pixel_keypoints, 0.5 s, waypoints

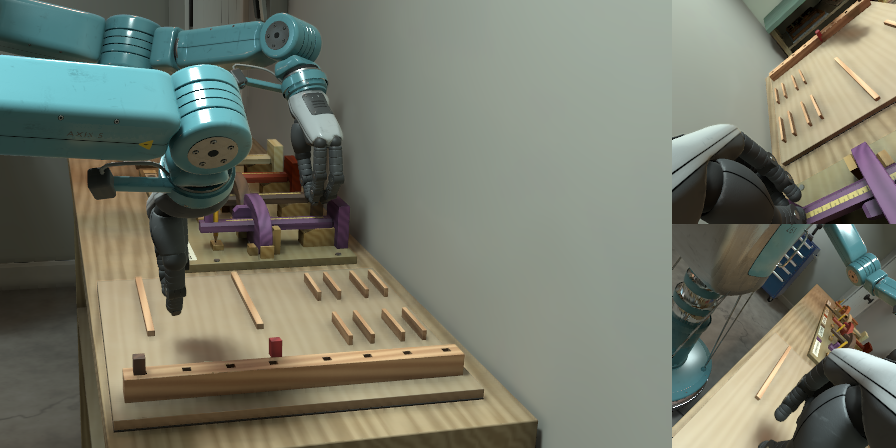R -160 66 946, -5 94 32, -27 -33 90, 12, tips 15 28 124, 15 66 125, 7 43 75. L -30 -43 1340, -4 96 28, -52 -26 81, 4, tips 15 -37 124, 21 -57 126, 4 -57 125. Base. Camera 424, 4 -96 -28

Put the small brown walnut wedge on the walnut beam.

R303461422306659426303640424t500500500i500500500m500500500 L480323500i501500500m500500499 B500500500
